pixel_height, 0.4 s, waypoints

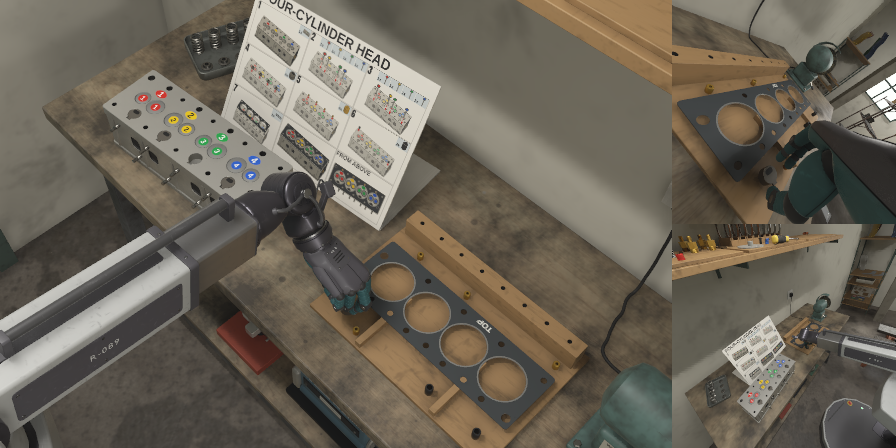R 14 1224 721, -5 100 -8, 81 -1 -58, 33, tips 15 23 122, 24 71 123, 6 71 123, -8 32 78, -18 33 70. Base. Camera 1274, 0 81 58, 100 0 0

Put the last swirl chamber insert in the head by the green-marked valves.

R346300040500500500501t500501500i500500500m500501500r500500500l500500501 B500500500
